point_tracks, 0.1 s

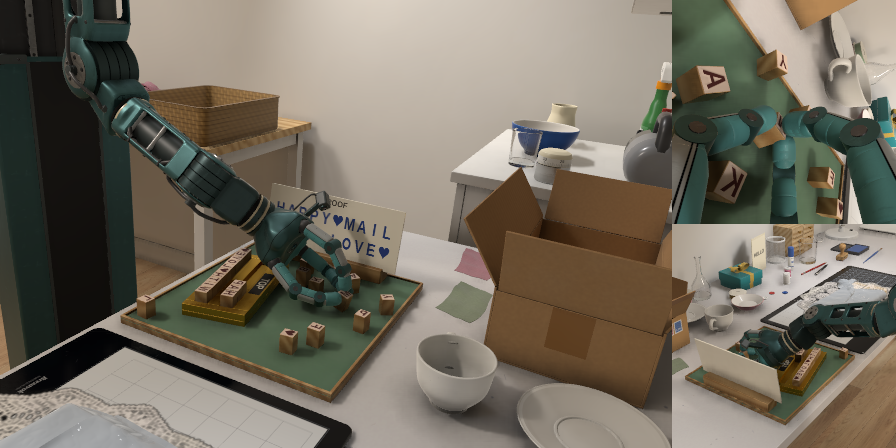R 7 90 791, 73 61 -30, -26 -16 -95, 10, tips 0 -16 152, 7 4 149, -14 8 152. Base. Camera 399, 8 -94 -35
0: (280.1, 234.5, 0.828)
1: (342.6, 287.3, 0.806)
2: (337.2, 286.3, 0.777)
3: (0.000, -0.016, 0.152)
4: (0.007, 0.004, 0.149)
5: (-0.014, 0.008, 0.152)
base: (0.000, 0.000, 0.000)

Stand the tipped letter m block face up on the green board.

0: (280.1, 234.5, 0.827)
1: (341.6, 287.3, 0.801)
2: (338.1, 286.6, 0.782)
3: (0.000, -0.011, 0.150)
4: (0.006, 0.004, 0.149)
5: (-0.009, 0.005, 0.149)
